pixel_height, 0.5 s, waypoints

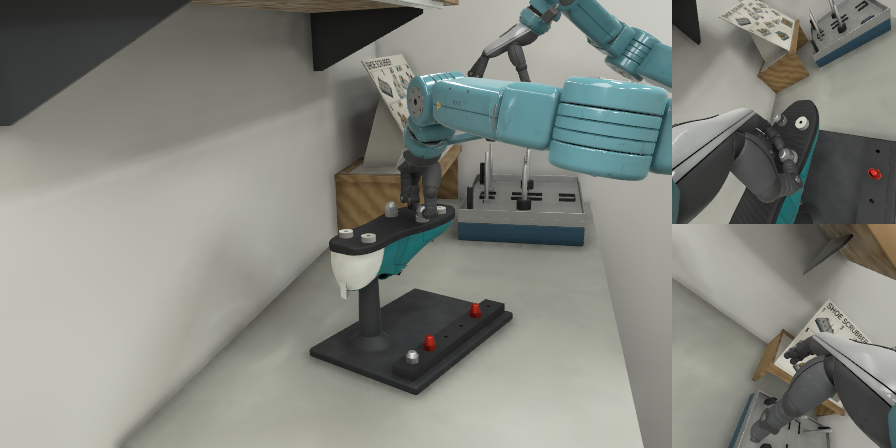R 334 117 1321, 0 100 0, -88 0 48, 96, tips 15 -12 123, 21 106 124, 4 106 125. L 120 275 960, 0 100 0, 26 0 -97, 9, tips 19 -29 106, 18 -63 108, 6 -43 70. Base. Camera 470, -1 28 96, 100 5 0

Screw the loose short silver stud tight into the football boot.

R500091353500500500500 L420217195500387500506t499503499i499496500m500500503 B500500500
